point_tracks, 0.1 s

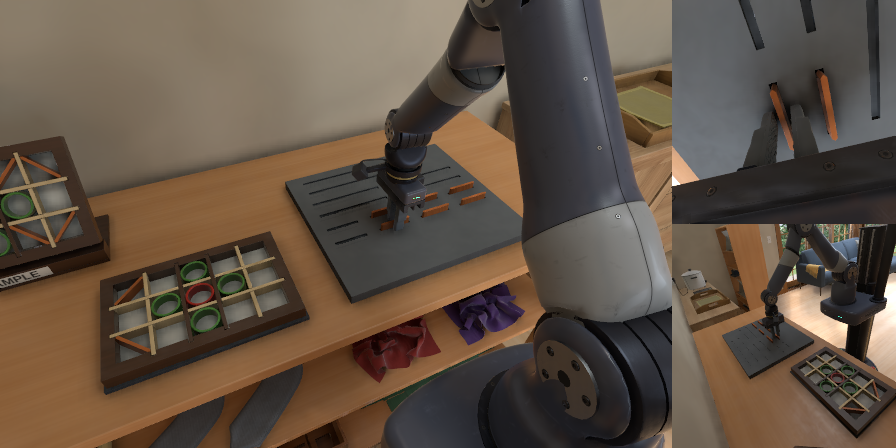R 127 -7 844, 0 73 69, -41 -63 66, 17. Base. Camera 605, 0 -73 -68
0: (400.8, 174.3, 0.762)
1: (398.7, 225.2, 0.832)
2: (390.0, 214.4, 0.856)
base: (0.000, 0.000, 0.000)

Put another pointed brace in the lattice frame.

0: (400.8, 174.3, 0.761)
1: (396.6, 222.6, 0.837)
2: (391.9, 216.8, 0.850)
